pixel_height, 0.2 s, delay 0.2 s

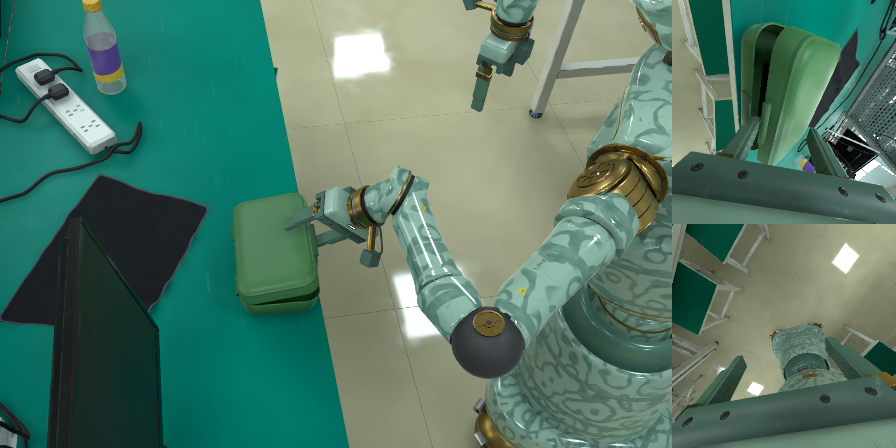R 327 858 1018, 0 100 0, 57 0 82, 110. L -5 991 773, -72 68 15, -70 -71 -9, 65. Camera 1089, 4 78 62, 100 -5 0

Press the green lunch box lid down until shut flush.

R492085231 L313238077500500500500
